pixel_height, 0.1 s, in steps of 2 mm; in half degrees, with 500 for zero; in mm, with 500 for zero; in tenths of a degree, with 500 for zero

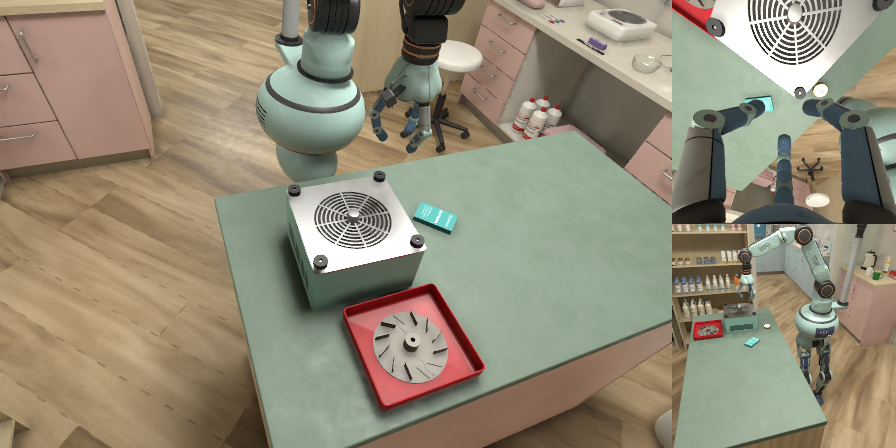R 154 434 629, 0 100 -1, -43 1 90, 50, tips 0 -33 147, 29 16 147, -28 17 147. Base. Camera 1560, 5 74 67, 100 -7 0

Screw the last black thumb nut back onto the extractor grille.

R392111571501500500501t500500500i500500500m499501500 B500500500
